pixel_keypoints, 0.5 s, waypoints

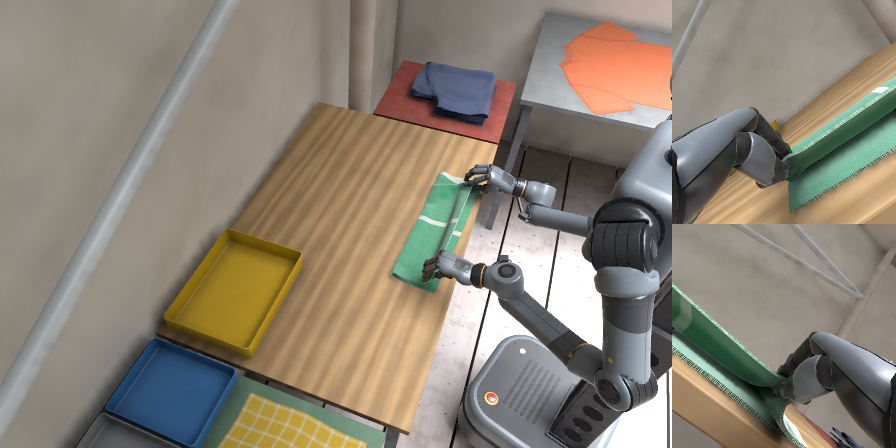R 429 -128 1688, -77 9 63, -52 -66 -54, 3, tips 17 37 125, 24 54 126, 6 59 126, -13 56 121. L 262 130 1453, -50 36 79, 74 65 18, 1, tips 17 -32 124, 24 -49 124, 6 -50 126, -13 -48 121. Base. Camera 1234, 0 -66 -75

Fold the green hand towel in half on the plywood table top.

R667430498633445501628432496t500492498i501510498m500504499r499506500 L623549500595571499591567500t503471488i499516493m500510495r499500500 B500500500
